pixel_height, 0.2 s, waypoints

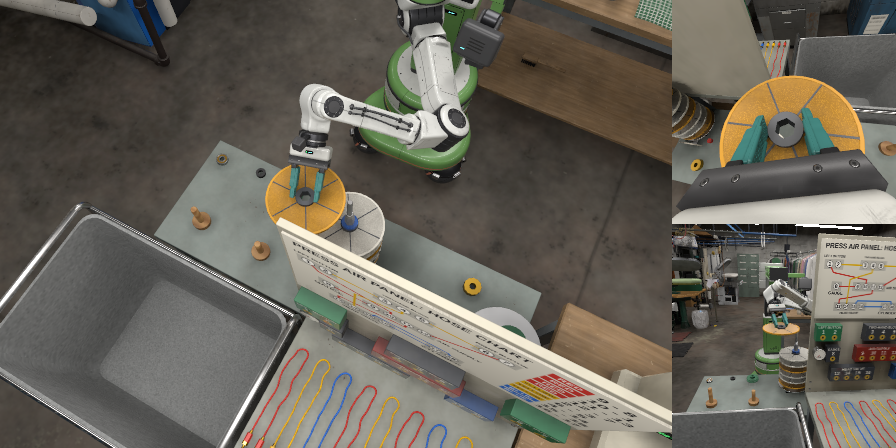R -91 1109 520, -17 62 -77, -98 0 21, 49. Base. Camera 1548, -1 93 37, 100 1 0

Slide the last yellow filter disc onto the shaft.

R325192449500500500490 B500500500
